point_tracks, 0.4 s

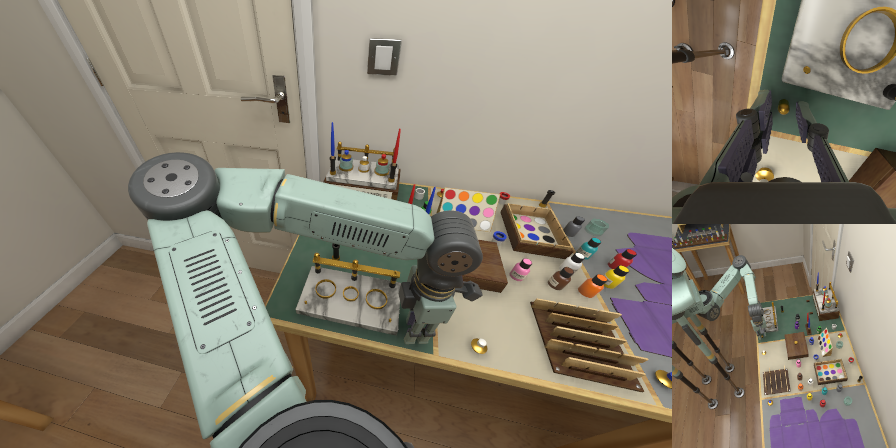R 158 208 536, 0 74 68, -3 -67 74, 27. Base. Camera 547, 0 -73 -68
0: (428.0, 292.9, 0.455)
1: (416.7, 338.1, 0.519)
2: (411.0, 315.6, 0.553)
base: (0.000, 0.000, 0.000)

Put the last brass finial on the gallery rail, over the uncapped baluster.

0: (426.6, 296.1, 0.462)
1: (415.6, 340.3, 0.526)
2: (410.0, 317.9, 0.560)
